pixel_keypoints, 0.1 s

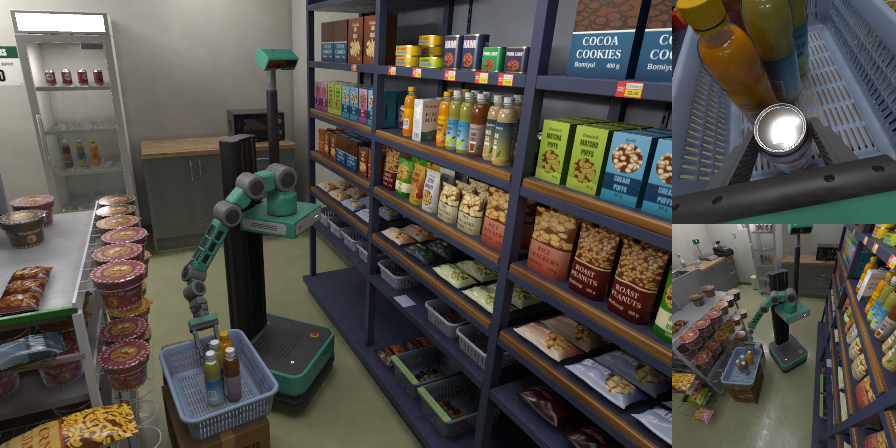R -500 510 1854, 35 88 -33, -87 17 -47, 65. Camera 1698, 1 -94 -35

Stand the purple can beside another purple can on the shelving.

R367644499383682497365690500
